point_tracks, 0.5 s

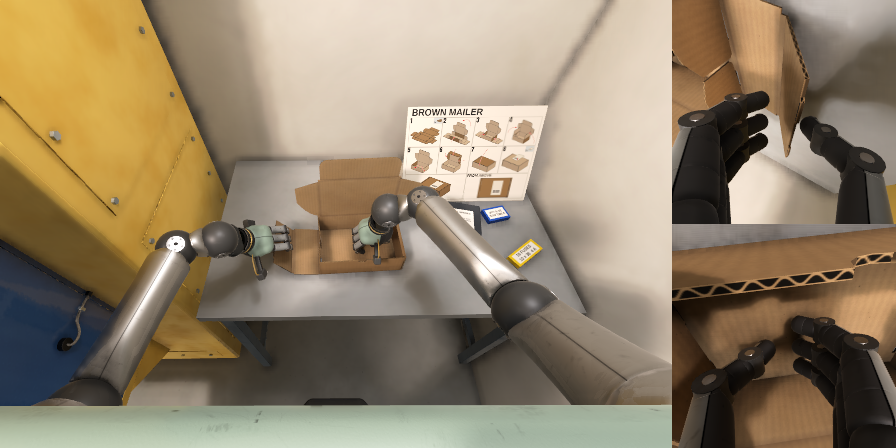R 95 58 905, -10 38 92, -99 0 -11, 15, tips 0 -17 145, 23 16 146, 0 15 147, -23 15 147. L -163 53 845, 34 9 93, -91 29 31, 30, tips 0 25 145, 23 -22 146, 0 -23 147, -23 -22 146. Base. Head 0 54. Camera 1643, 0 -58 -81
0: (375.8, 227.7, 0.795)
1: (372.4, 242.4, 0.907)
2: (361.0, 242.5, 0.903)
3: (0.000, -0.017, 0.145)
4: (0.023, 0.016, 0.146)
5: (0.000, 0.015, 0.147)
6: (-0.023, 0.015, 0.147)
10: (250.8, 240.5, 0.733)
11: (269.2, 244.5, 0.853)
12: (284.3, 239.7, 0.838)
13: (0.000, 0.025, 0.145)
14: (0.023, -0.022, 0.146)
15: (0.000, -0.023, 0.147)
16: (-0.023, -0.022, 0.146)
base: (0.000, 0.000, 0.000)
head: (-0.002, 0.949)

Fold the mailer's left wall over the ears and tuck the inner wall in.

0: (376.3, 232.6, 0.807)
1: (374.1, 246.0, 0.920)
2: (362.6, 246.2, 0.917)
3: (0.000, -0.018, 0.145)
4: (0.023, 0.021, 0.152)
6: (-0.023, 0.016, 0.147)
10: (251.7, 239.5, 0.736)
11: (269.9, 243.7, 0.856)
12: (284.9, 238.9, 0.841)
head: (-0.004, 0.950)
